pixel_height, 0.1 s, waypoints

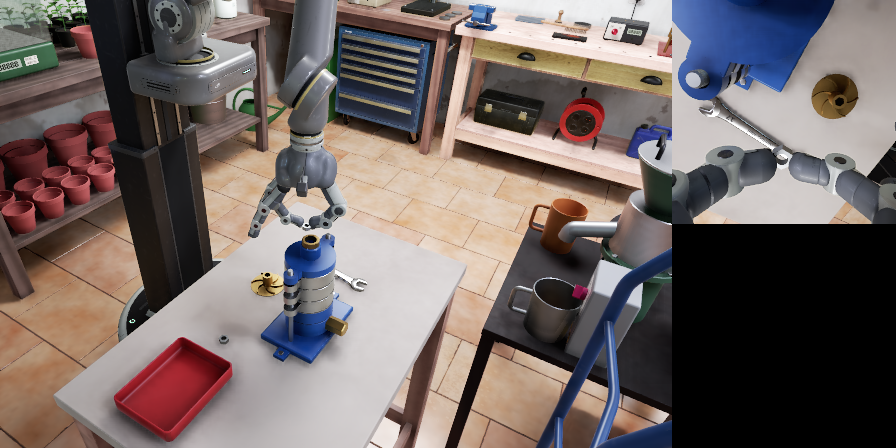R -33 560 783, 0 100 0, -100 0 8, 8, tips 0 -18 159, 30 98 175, 0 14 160, -30 98 175. Camera 713, 3 58 82, 100 -5 0

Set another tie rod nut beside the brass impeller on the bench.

R300238104500518501492t500512492i500497502m500481489r500498501
